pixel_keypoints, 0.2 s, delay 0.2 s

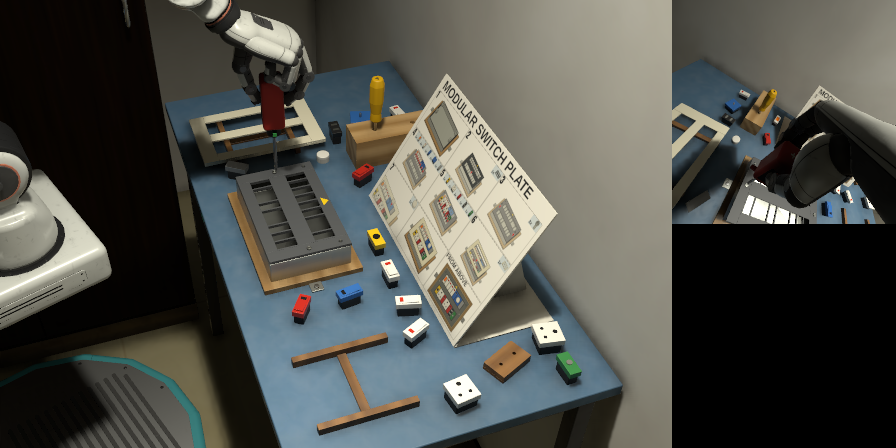R -118 -242 1614, 0 72 69, 97 -16 18, 35, tips 26 37 176, 33 94 178, 9 92 178, -15 61 79, -31 59 72. Base. Camera 1155, -1 -74 -67

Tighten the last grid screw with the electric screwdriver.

R433228504425314504446310503t501542485i497477492m499480491r500500500l501500501
